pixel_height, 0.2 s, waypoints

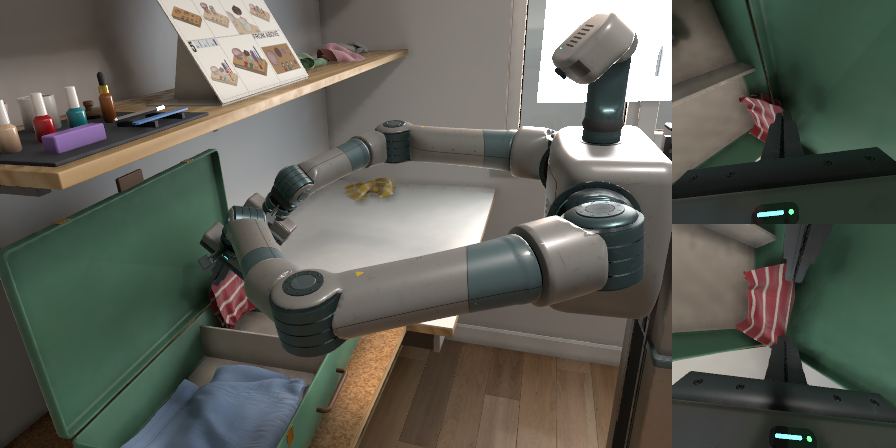R -277 555 1184, -61 77 21, -73 -64 25, 2. L -314 556 1075, -44 72 54, -73 -64 25, 3. Base. Camera 738, -2 38 93, 100 7 0

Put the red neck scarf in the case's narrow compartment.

R238261167500500500498 L215283166500500501498 B500500500
